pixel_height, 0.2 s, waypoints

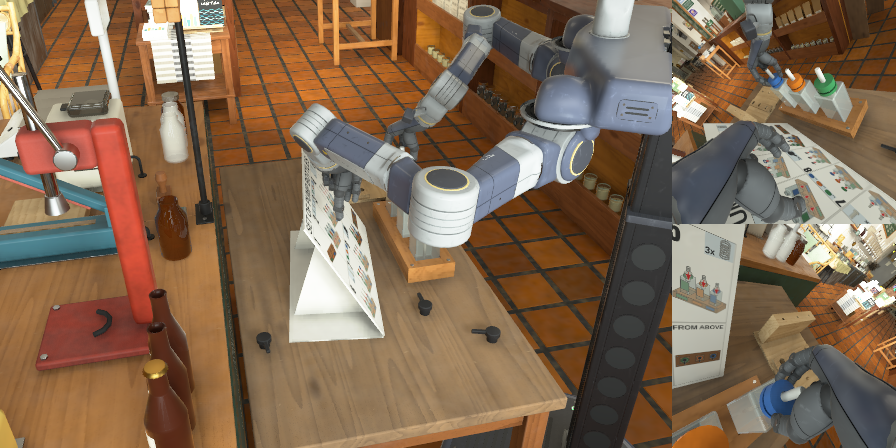R 146 690 1423, 0 100 0, -71 0 70, 36, tips 9 21 124, 26 70 125, 6 74 125, -10 43 56, -22 41 51. L 7 636 1119, 0 100 0, -32 0 -95, 60, tips 15 -9 125, 24 -84 126, 7 -84 126, -10 -40 66, -21 -39 60. Base. Camera 861, -1 52 85, 100 2 0

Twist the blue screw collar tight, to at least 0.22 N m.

R400161170500502500486t508511498i498495499m500494498r500500500l501499501 L344200234500500500493t500496500i500504500m500506500r500500500l501500499 B500500500
